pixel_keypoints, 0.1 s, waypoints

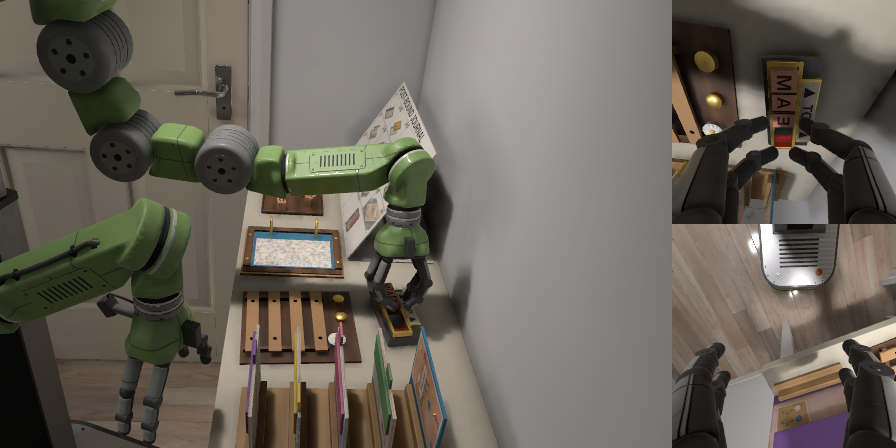R -232 228 803, -9 84 54, 30 -49 82, 126, tips 18 -74 147, 18 74 147, -18 74 147, -18 -74 147. L 113 139 1065, -3 95 31, 97 -4 22, 33, tips 18 24 147, 18 -25 147, -18 -14 143, -18 14 143. Base. Camera 743, 8 -84 -54

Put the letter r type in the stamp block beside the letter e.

R325646500302804500359691500i500500500m500500500r500500500 L565497489577589490543592487t500506500i500495500m500485503r500515503 B500500500
